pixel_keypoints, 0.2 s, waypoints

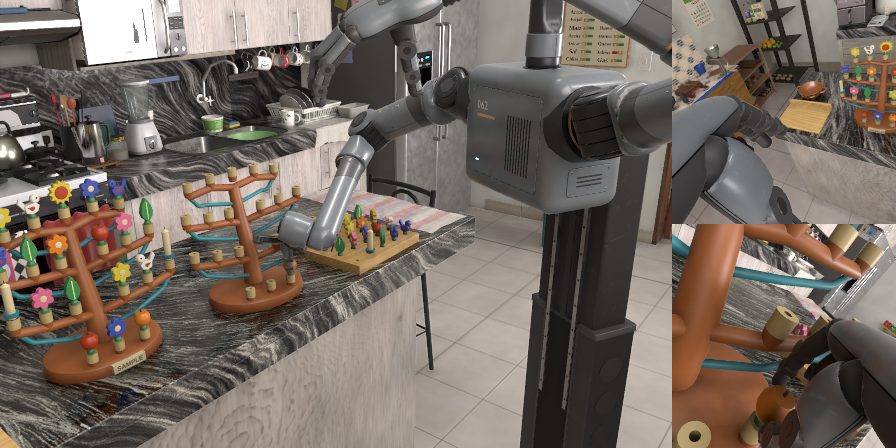R -119 99 1615, -6 79 62, 2 -61 79, 20, tips 17 20 124, 26 70 125, 6 44 68, -13 42 60. L 38 -167 743, -7 77 63, 99 0 11, 96, tips 17 13 122, 29 -106 123, 6 -107 125, -18 -107 121. Base. Camera 743, -3 -94 -35

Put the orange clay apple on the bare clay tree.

R455501500453564498455546502t500497500i500502500m500500500r500500500 L542145500 B500500500
